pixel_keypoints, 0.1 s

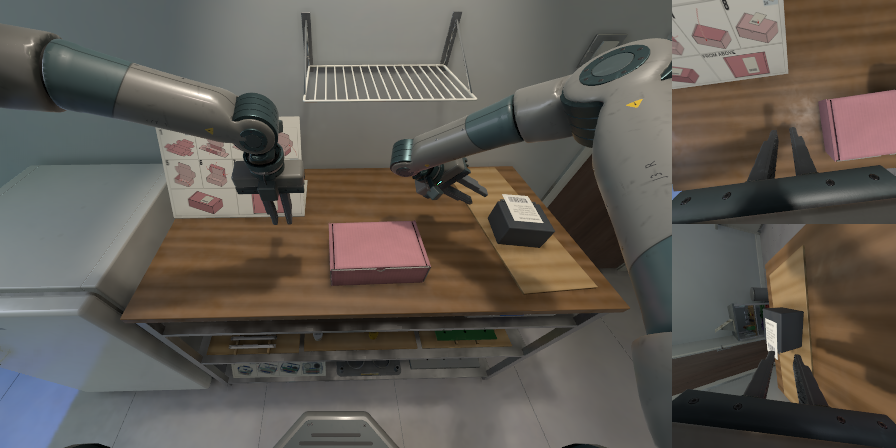R 386 -79 718, 85 29 43, -52 41 75, 34. L -129 -14 618, -1 54 84, 100 -3 3, 22. Base. Head 0 47. Camera 605, 0 -68 -73

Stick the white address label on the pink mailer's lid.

R611435598653442557639457559 L436440500 B500500500
